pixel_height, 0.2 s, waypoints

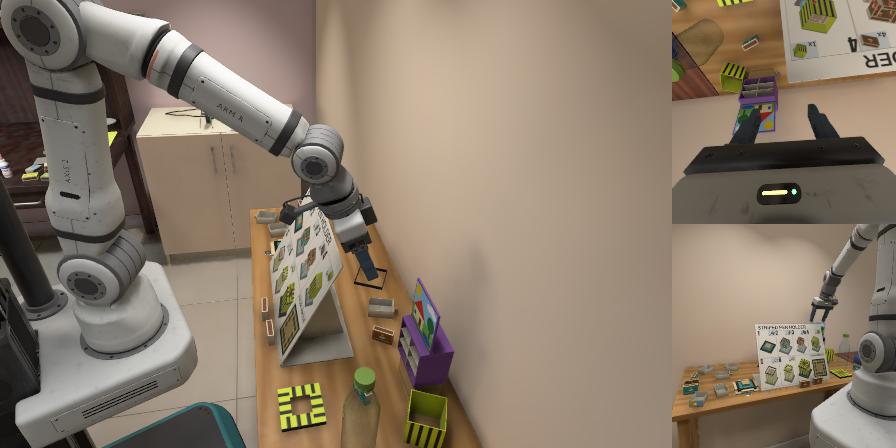R 67 456 584, 39 92 6, -16 0 99, 67. Base. Camera 734, 2 55 84, 100 -3 0

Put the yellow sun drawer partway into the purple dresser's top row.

R335217302500496500493 B500500500
